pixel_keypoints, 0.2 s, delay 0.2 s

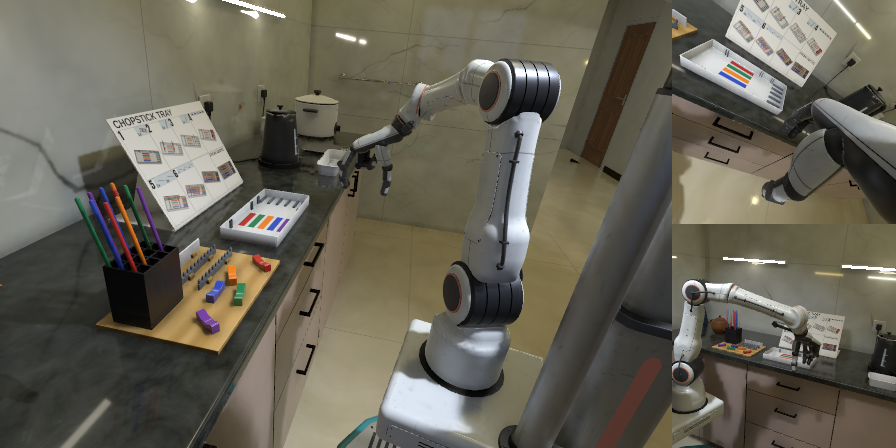R 86 -116 1145, -9 90 42, -92 -23 31, 99, tips 21 5 177, 34 124 178, 9 127 178, -14 57 94, -31 56 85. Base. Camera 1309, 9 -90 -42

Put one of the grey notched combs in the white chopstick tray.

R534364486542427491516419482t500518500i500480500m500480500r500500500l501500500
